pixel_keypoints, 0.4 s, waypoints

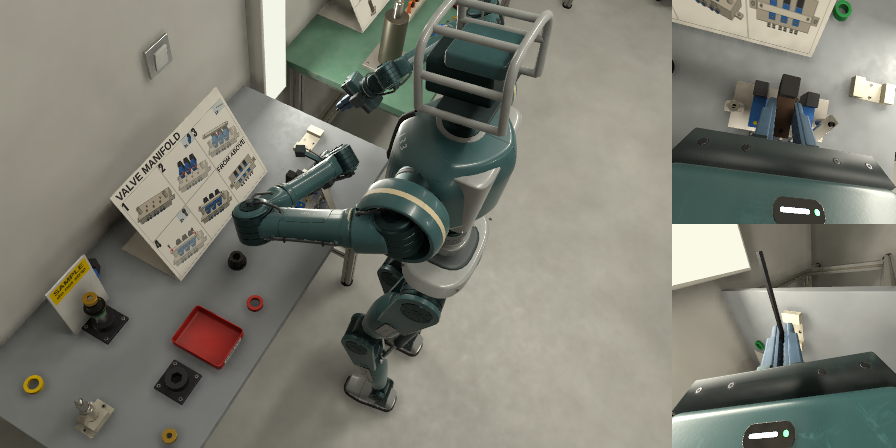R 19 -347 1778, -58 24 78, 71 62 34, 5. L -96 -113 1632, -55 20 81, 48 -72 50, 22. Base. Camera 1419, 7 -54 -84

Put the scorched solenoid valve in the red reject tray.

R531298500503320501507326499 L459472440436487438433496444 B500500500
